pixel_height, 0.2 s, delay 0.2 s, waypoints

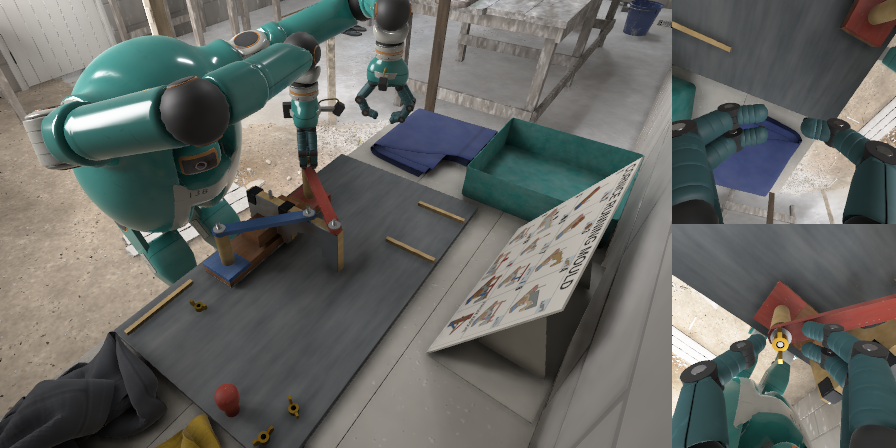R -73 530 812, 0 100 0, 8 0 -100, 35, tips 0 -27 145, 12 26 146, -12 25 146. L 104 482 889, -1 100 -1, -96 -1 28, 28, tips 0 24 129, 12 -22 131, -12 -22 131. Base. Camera 686, -1 67 74, 100 2 0

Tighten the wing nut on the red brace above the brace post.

R314161160500491500499t500500500i500501500m500500500 L383119204500500500501t500499500i500500499m500501499 B500500500
